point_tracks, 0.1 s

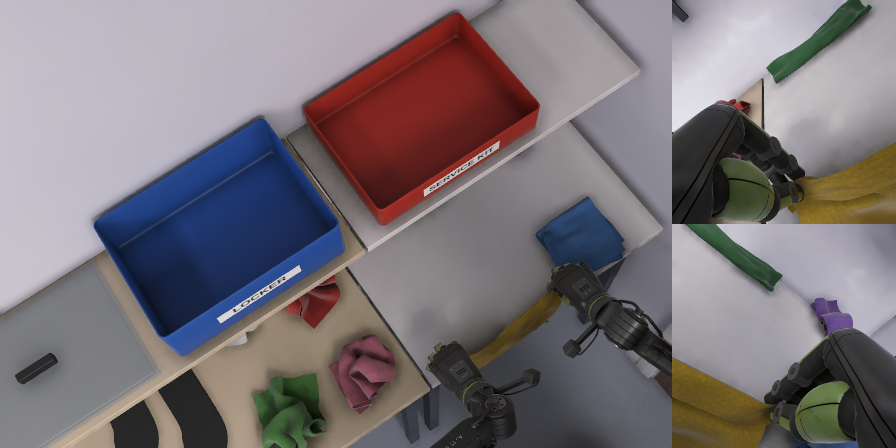R 452 131 1952, -9 9 99, -54 -84 3, 0, tips 13 43 124, 22 52 126, 4 47 125, -13 47 121, -28 49 109. L 230 273 1918, -9 9 99, 55 84 -3, 0, tips 16 -39 126, 24 -52 126, 5 -53 127, -13 -47 122, -28 -49 110. Base. Camera 1932, -10 -37 -92
0: (574.1, 285.4, 1.833)
1: (557.2, 290.7, 1.952)
2: (551.9, 282.5, 1.952)
3: (0.013, 0.043, 0.124)
4: (0.022, 0.052, 0.126)
5: (0.004, 0.047, 0.125)
6: (-0.013, 0.047, 0.121)
7: (-0.028, 0.049, 0.109)
10: (462.1, 361.0, 1.799)
11: (451.6, 362.1, 1.918)
12: (446.1, 353.8, 1.918)
13: (0.016, -0.039, 0.126)
14: (0.024, -0.052, 0.126)
15: (0.005, -0.053, 0.127)
16: (-0.013, -0.047, 0.122)
17: (-0.028, -0.049, 0.110)
base: (0.000, 0.000, 0.000)

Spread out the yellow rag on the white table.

0: (565.3, 275.0, 1.845)
1: (549.8, 282.3, 1.963)
2: (544.5, 274.1, 1.964)
3: (0.018, 0.072, 0.110)
4: (0.019, 0.032, 0.117)
5: (0.005, 0.040, 0.121)
6: (-0.013, 0.047, 0.122)
7: (-0.028, 0.050, 0.109)
10: (454.2, 350.3, 1.810)
11: (445.0, 353.5, 1.929)
12: (439.5, 345.2, 1.930)
13: (0.018, -0.072, 0.110)
14: (0.019, -0.035, 0.118)
15: (0.005, -0.041, 0.121)
17: (-0.028, -0.050, 0.110)
